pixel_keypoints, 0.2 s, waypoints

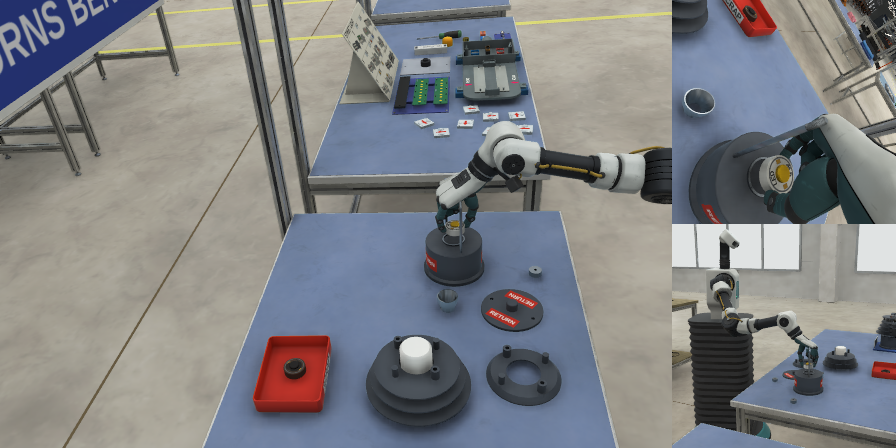R 266 3 1376, 9 72 69, -98 19 -7, 24, tips 15 20 124, 15 72 125, 7 45 63, -10 43 56, -22 42 51. Base. Camera 923, -12 -82 -56

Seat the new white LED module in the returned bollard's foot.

R618439500622497500609501501t502522494i503477494m500499501r500500500l500500500 B500500500
